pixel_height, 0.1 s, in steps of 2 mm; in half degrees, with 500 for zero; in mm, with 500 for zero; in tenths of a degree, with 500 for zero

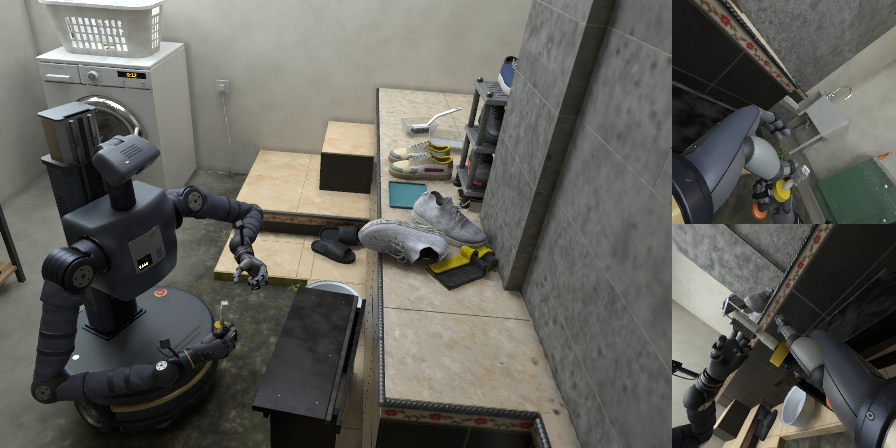R -266 1068 1123, 27 -12 95, 95 -13 -29, 0, tips 67 96 77, 22 49 90, 5 41 84, -11 41 79, -29 45 70. L -215 947 1171, -25 0 -97, -97 0 25, 37, tips 15 -21 124, 24 -72 125, 7 -72 125, -10 -41 66, -21 -39 60. Base. Camera 1564, 3 53 85, 100 -6 0

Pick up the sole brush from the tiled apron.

R226317259500500500500t498500502i500498496m500500494r500500496l500500499 L244276319500500500499t501500500i500500500m500501500r500500500l500500499
